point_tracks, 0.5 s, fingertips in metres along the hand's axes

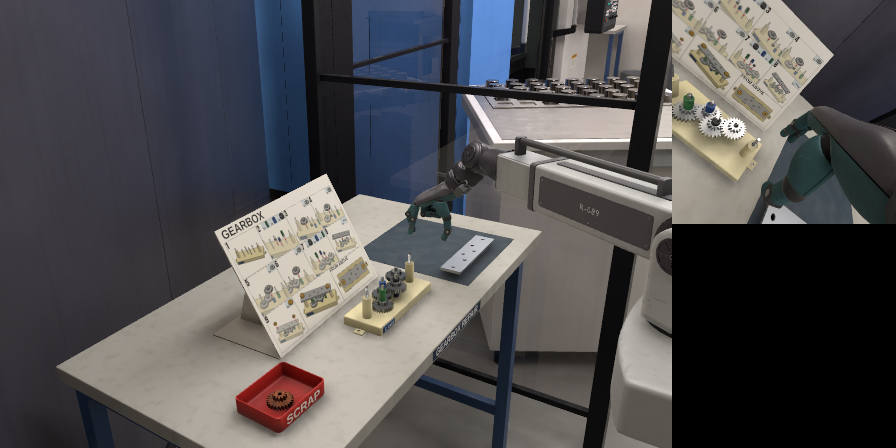R 225 19 1535, 0 92 40, -87 -20 46, 70, tips 15 5 122, 24 90 123, 6 90 123, -8 31 78, -18 32 70. Base. Camera 778, -3 -92 -39
0: (429.7, 184.7, 1.487)
1: (444.2, 234.6, 1.515)
2: (409.9, 227.1, 1.556)
3 thumb: (0.015, 0.005, 0.122)
4 index: (0.024, 0.090, 0.123)
5 middle: (0.006, 0.090, 0.123)
6 ring: (-0.008, 0.031, 0.078)
7 little: (-0.018, 0.032, 0.070)
base: (0.000, 0.000, 0.000)

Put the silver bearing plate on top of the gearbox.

0: (458.3, 172.3, 1.570)
1: (472.4, 219.8, 1.596)
2: (439.5, 213.3, 1.640)
3 thumb: (0.015, 0.006, 0.122)
6 ring: (-0.009, 0.031, 0.077)
7 little: (-0.018, 0.033, 0.071)
